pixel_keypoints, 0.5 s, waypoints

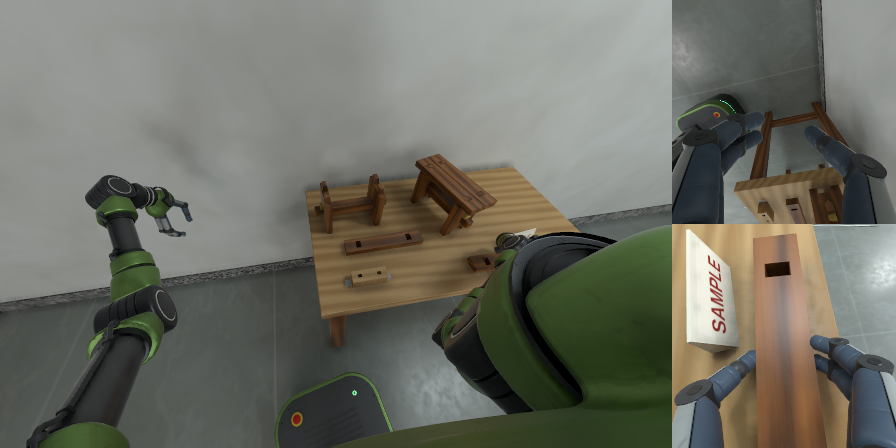R 666 128 899, 57 46 69, 14 77 -62, 53, tips 0 -34 145, 12 35 146, -12 35 146. L -525 4 817, 16 61 78, 14 -80 59, 44, tips 0 31 146, 12 -29 147, -12 -31 147. Base. Camera 1577, 0 -63 -78

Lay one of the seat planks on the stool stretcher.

R678486390675501399685521405t500527492i500478495m500477495 L322465500353488504342514496t500500500i500500500m500500500 B500500500
